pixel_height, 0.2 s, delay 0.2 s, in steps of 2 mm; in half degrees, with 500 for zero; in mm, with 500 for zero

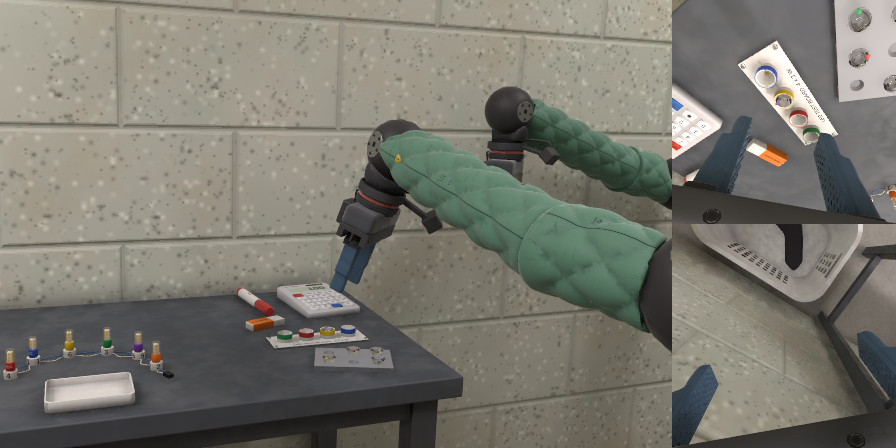R 317 228 1339, 0 100 0, -42 0 -91, 110. L 26 272 1053, -31 94 14, -41 0 -91, 50. Camera 1191, 1 18 98, 100 -3 0

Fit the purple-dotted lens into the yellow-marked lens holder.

done
